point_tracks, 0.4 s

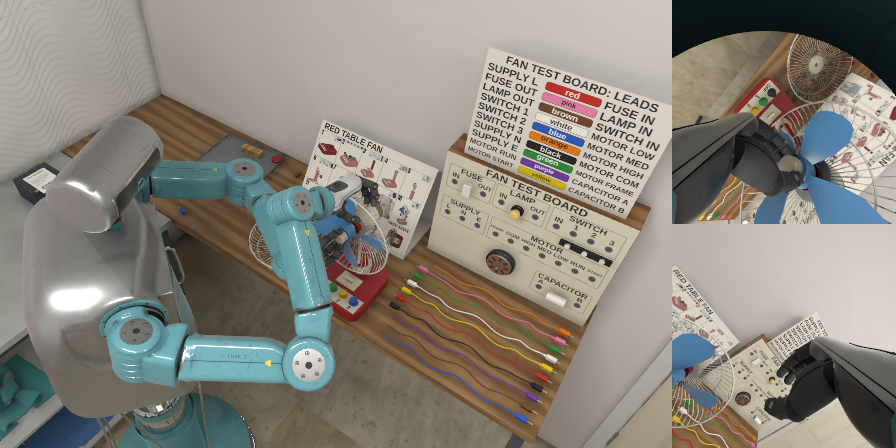R 56 -31 1173, 47 46 75, 56 -82 16, 34, tips 15 23 125, 21 71 125, 4 71 126. L 5 38 1393, 63 -55 55, 8 -66 -75, 23, tips 17 -25 125, 22 -63 125, 5 -63 125. Base. Camera 1281, 2 -70 -71
0: (335.1, 179.1, 1.083)
1: (354.3, 218.6, 1.169)
2: (368.0, 198.3, 1.177)
3: (0.015, 0.023, 0.125)
4: (0.021, 0.071, 0.125)
5: (0.004, 0.071, 0.126)
10: (305.9, 265.7, 1.327)
11: (337.8, 232.5, 1.377)
12: (336.4, 243.3, 1.409)
13: (0.017, -0.025, 0.125)
14: (0.022, -0.063, 0.125)
15: (0.005, -0.063, 0.125)
base: (0.000, 0.000, 0.000)

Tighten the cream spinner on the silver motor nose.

0: (335.3, 179.2, 1.083)
1: (354.4, 218.8, 1.169)
2: (368.2, 198.3, 1.178)
10: (306.4, 266.4, 1.327)
11: (338.1, 232.8, 1.376)
12: (336.6, 244.0, 1.410)
13: (0.017, -0.024, 0.125)
14: (0.021, -0.064, 0.125)
15: (0.005, -0.065, 0.125)
